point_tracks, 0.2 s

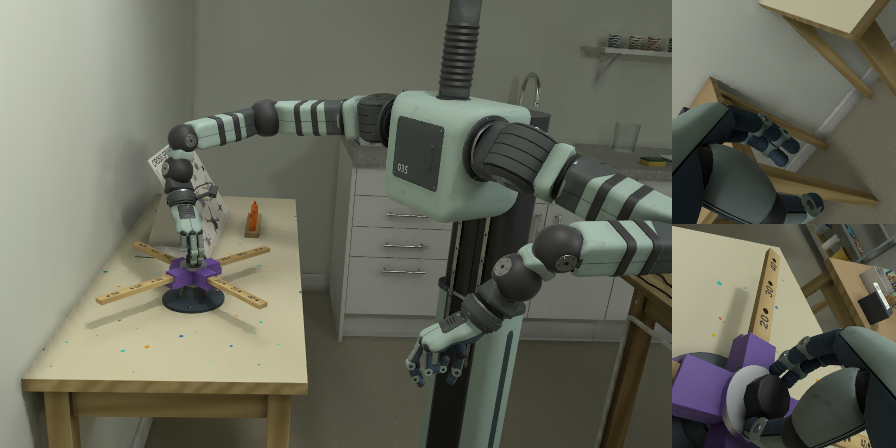R -320 73 1350, -7 95 30, 43 30 -85, 37, tips 13 15 105, 20 64 106, 5 64 105, -9 34 55. L 154 236 930, -6 95 31, 100 4 5, 34, tips 12 -16 104, 20 -63 106, 5 -63 105, -8 -34 56. Base. Camera 620, 7 -95 -31
0: (191.9, 204.3, 1.314)
1: (189.2, 251.4, 1.374)
2: (195.0, 260.2, 1.326)
3: (0.013, 0.015, 0.105)
4: (0.020, 0.064, 0.106)
5: (0.005, 0.064, 0.105)
6: (-0.009, 0.034, 0.055)
10: (443.3, 305.7, 0.893)
11: (452.0, 376.7, 0.931)
12: (417.1, 375.7, 0.929)
13: (0.012, -0.016, 0.104)
14: (0.020, -0.063, 0.106)
15: (0.005, -0.063, 0.105)
16: (-0.008, -0.034, 0.056)
base: (0.000, 0.000, 0.000)

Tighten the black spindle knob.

0: (191.9, 204.7, 1.313)
1: (189.6, 252.6, 1.369)
2: (194.4, 259.9, 1.329)
3: (0.013, 0.020, 0.105)
4: (0.020, 0.058, 0.106)
5: (0.005, 0.059, 0.105)
10: (443.3, 305.6, 0.893)
11: (452.3, 376.5, 0.932)
12: (417.0, 375.6, 0.929)
16: (-0.008, -0.034, 0.055)
